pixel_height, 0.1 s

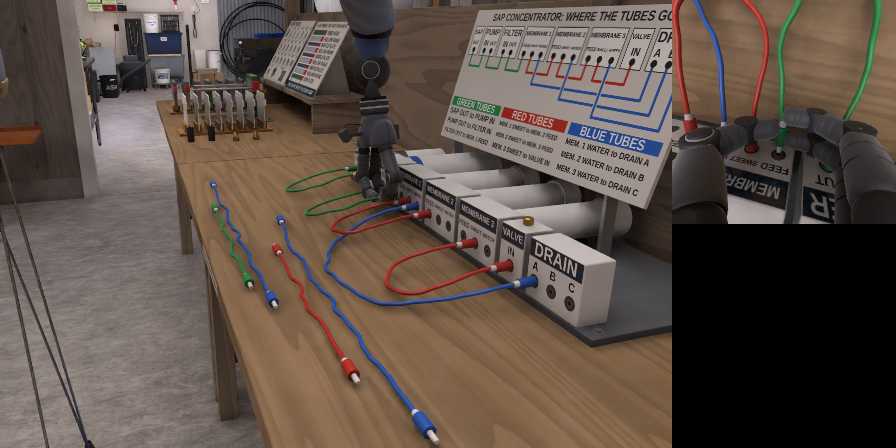R 96 355 1200, 9 98 -15, -37 18 91, 3, tips 0 -17 158, 15 7 160, -15 12 159. Base. Camera 391, 0 32 95, 100 0 0

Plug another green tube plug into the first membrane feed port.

R384198036501500499497t500515491i500486491m500488494 B500500500
